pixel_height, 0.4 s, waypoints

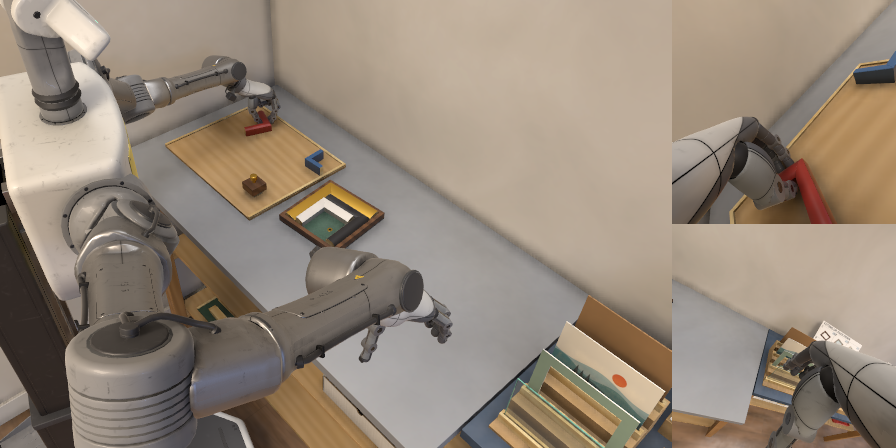R 109 817 597, 0 100 0, 91 0 42, 104, tips 9 -10 133, 25 112 135, 6 113 135, -11 113 131. L -202 1159 1674, 8 100 3, -92 8 -39, 17, tips 16 -33 134, 26 -65 136, 7 -66 135, -11 -44 71. Base. Camera 1194, 1 69 72, 100 -1 0

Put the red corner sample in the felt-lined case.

R397337378i500500500m500500500 L265118038500500500484t502477492i498512496m499510496r500500495 B500500500
